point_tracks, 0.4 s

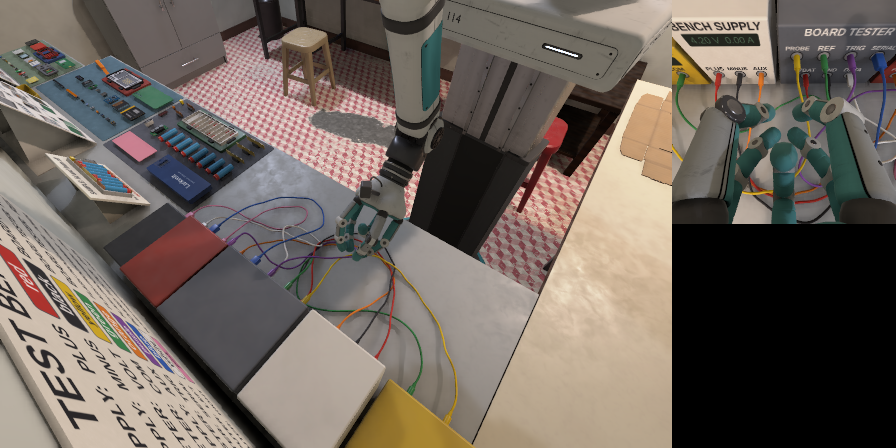R 39 49 621, -45 87 20, -10 -27 96, 25, tips 0 -29 147, 27 -9 146, 7 10 147, 12 -17 93, -11 -3 147. Base. Camera 669, -3 -60 -80
0: (383.6, 193.7, 0.598)
1: (356.5, 251.6, 0.600)
2: (352.9, 243.8, 0.643)
3: (0.000, -0.029, 0.147)
4: (0.027, -0.009, 0.146)
5: (0.007, 0.010, 0.147)
6: (0.012, -0.017, 0.093)
7: (-0.011, -0.003, 0.147)
base: (0.000, 0.000, 0.000)

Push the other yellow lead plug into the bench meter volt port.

0: (369.8, 183.7, 0.612)
1: (343.3, 240.3, 0.614)
2: (340.6, 233.3, 0.658)
